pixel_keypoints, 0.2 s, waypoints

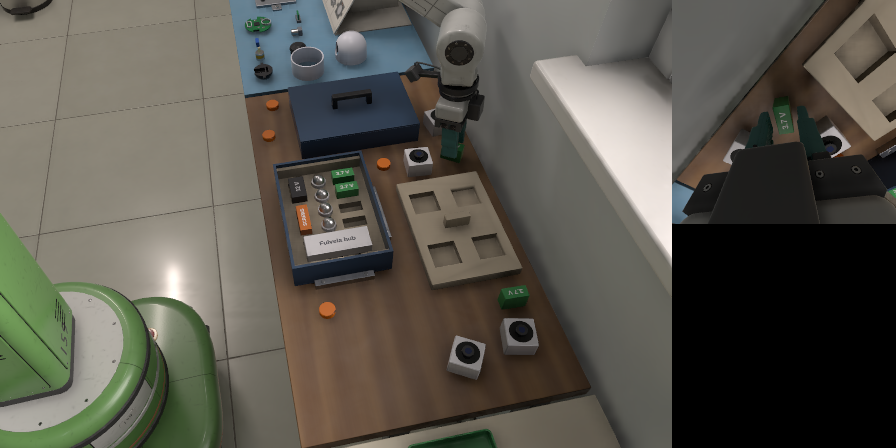R 223 -154 1127, 9 64 76, -42 72 -55, 34. Base. Camera 832, -2 -62 -78

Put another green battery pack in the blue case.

R619307504620368504611395504 B500500500
